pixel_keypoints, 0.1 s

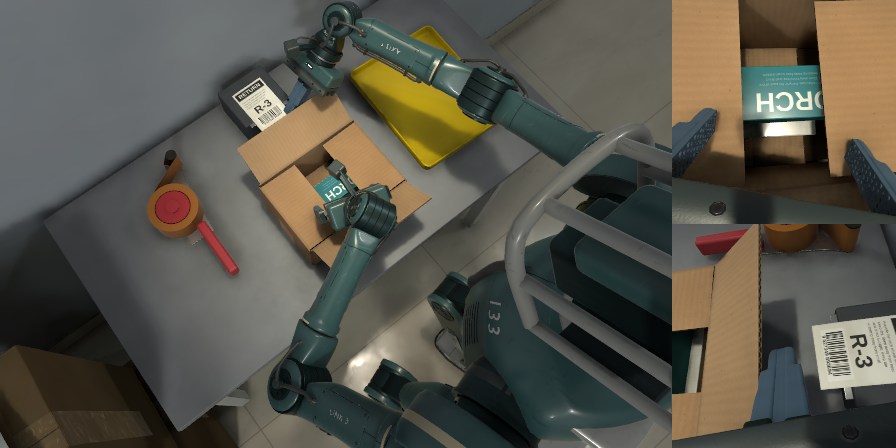R -92 -236 1155, -50 68 53, -70 -68 22, 0. L 21 -47 1115, -19 -16 97, 92 -36 12, 110. Base. Camera 1906, -1 -32 -95

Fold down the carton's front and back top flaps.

R487257489463336489454324490 L523476503539447502479482503
